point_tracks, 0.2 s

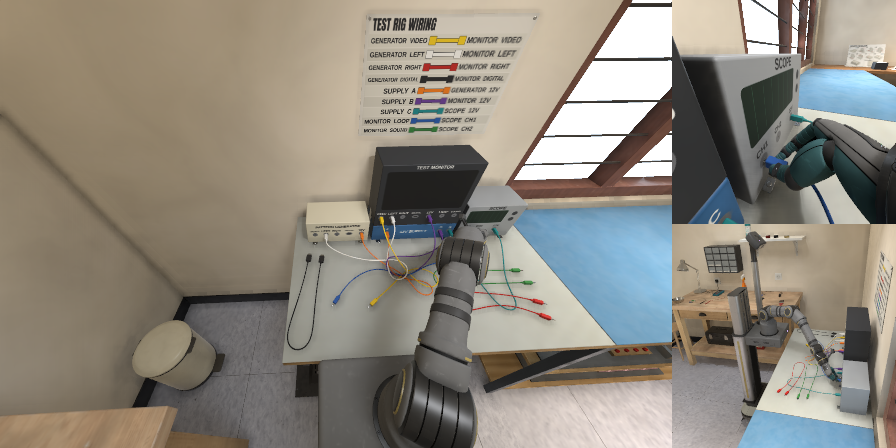R 537 36 910, -3 1 100, 100 -3 3, 0, tips 13 31 103, 13 48 105, 6 38 53. Base. Head -3 45. Camera 718, 0 -71 -71
0: (488.1, 232.9, 0.790)
1: (464.6, 232.0, 0.910)
2: (469.5, 231.8, 0.910)
3: (0.013, 0.031, 0.103)
4: (0.013, 0.048, 0.105)
5: (0.006, 0.038, 0.053)
base: (0.000, 0.000, 0.000)
head: (-0.053, 0.784)

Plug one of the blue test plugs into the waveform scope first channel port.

0: (486.3, 231.8, 0.795)
1: (463.1, 230.9, 0.914)
2: (467.9, 230.7, 0.915)
3: (0.019, 0.064, 0.084)
4: (0.021, 0.015, 0.083)
head: (-0.055, 0.784)
